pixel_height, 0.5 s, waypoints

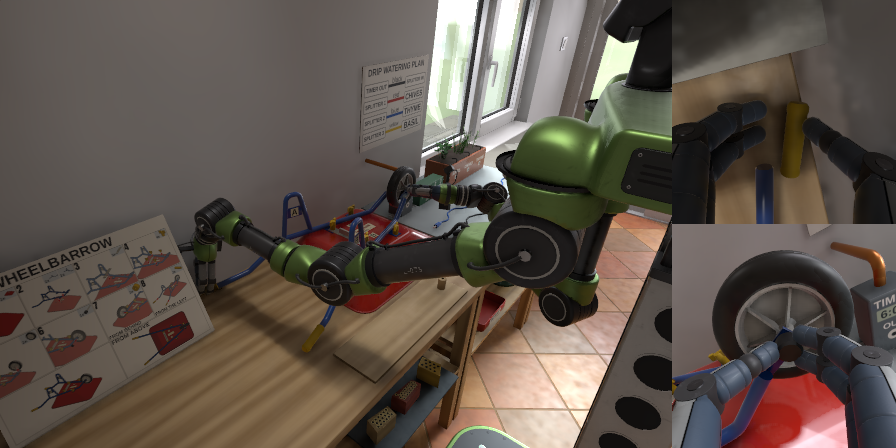R 244 552 1232, -72 20 66, 68 33 65, 10, tips 0 -12 143, 12 15 147, -12 15 147. L -348 695 924, -17 98 -14, -49 3 87, 29, tips 0 24 145, 12 -22 147, -12 -22 147. Base. Camera 730, 0 48 88, 100 -1 0

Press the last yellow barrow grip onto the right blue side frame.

R412190176500500500491t500528482i500479492m500472486 L201284035501500499499t500499500i500501500m500500499 B500500500
